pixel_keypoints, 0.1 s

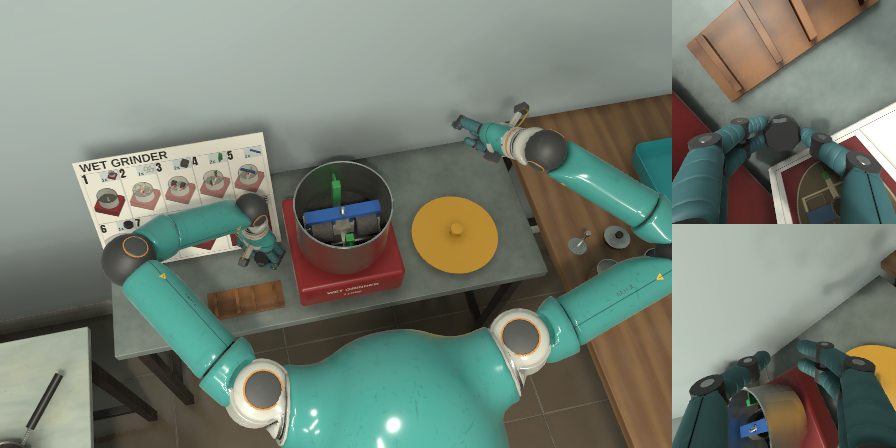R 272 -195 1293, -42 -27 86, 75 42 51, 30, tips 0 -24 145, 12 23 146, -12 23 147. L -181 81 1505, -1 47 88, -92 -36 18, 34, tips 0 25 145, 12 -26 146, -12 -25 146. Base. Camera 1402, 1 -46 -89

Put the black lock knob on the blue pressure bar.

R665374500t500500500i500500500m500500500 L420515500419544499432552501t500469486i500525491m500525491 B500500500
